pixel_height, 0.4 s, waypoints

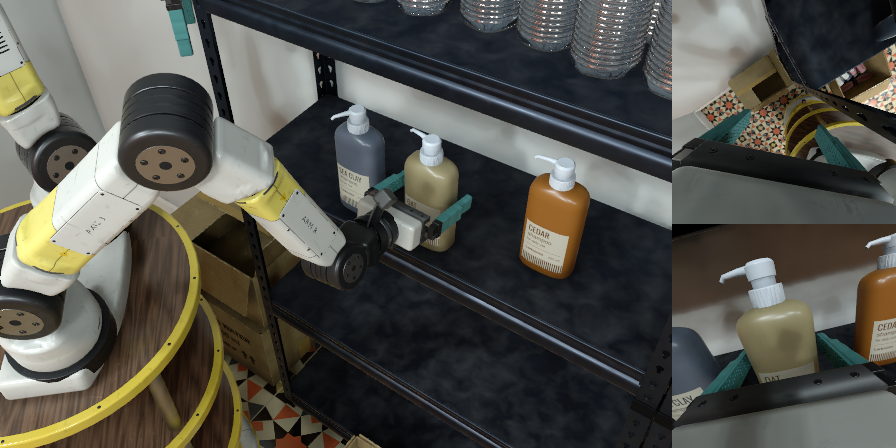R 107 824 905, 65 17 74, 76 0 -66, 110. L -337 673 1223, 0 100 0, 11 0 -99, 110. Camera 931, -5 70 71, 100 8 0

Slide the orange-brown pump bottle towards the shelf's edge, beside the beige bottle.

R414207119500500501500 L186032258500500500500
